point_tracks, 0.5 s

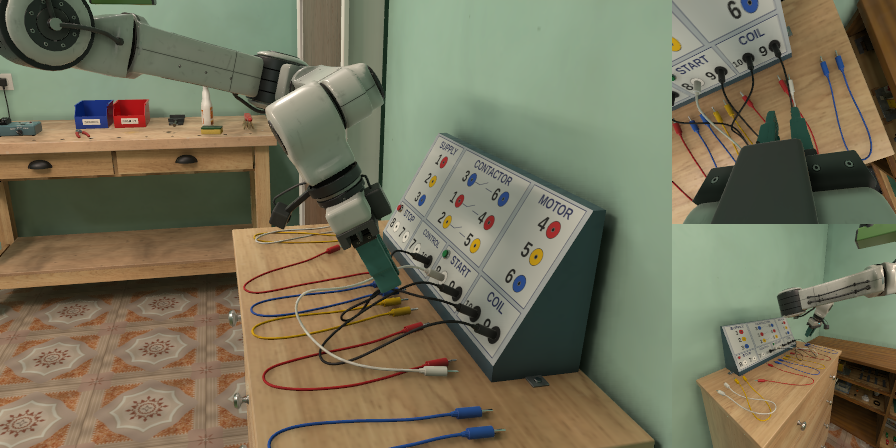R 66 67 752, 47 83 29, -2 34 -94, 20. Base. Camera 451, 1 -94 -33
0: (342.7, 196.0, 0.717)
1: (384.8, 268.1, 0.771)
2: (386.8, 281.1, 0.733)
base: (0.000, 0.000, 0.000)

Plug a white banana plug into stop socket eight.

0: (350.4, 217.4, 0.708)
1: (394.9, 288.2, 0.760)
2: (396.9, 302.5, 0.722)
